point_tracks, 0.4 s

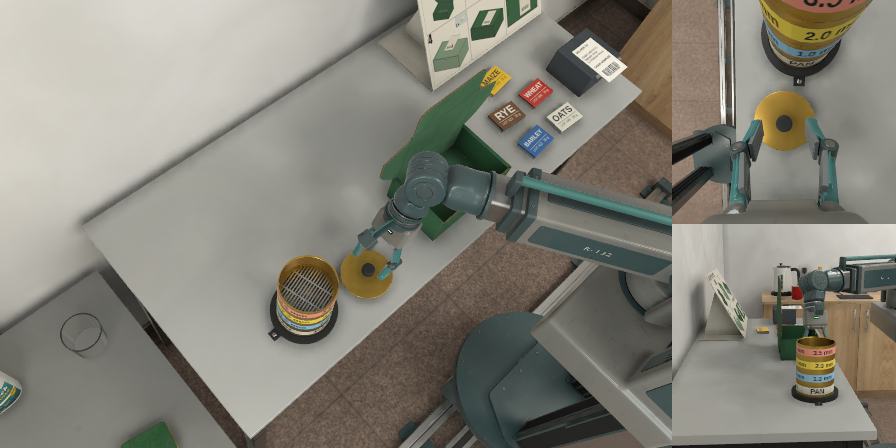R 70 70 1163, -35 63 69, -71 -66 24, 54. Camera 1135, 10 -44 -89
0: (398.0, 219.6, 1.080)
1: (385.5, 272.6, 1.154)
2: (357.6, 246.6, 1.172)

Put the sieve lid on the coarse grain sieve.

0: (394.2, 227.7, 1.109)
1: (381.5, 278.2, 1.183)
2: (355.8, 254.2, 1.200)
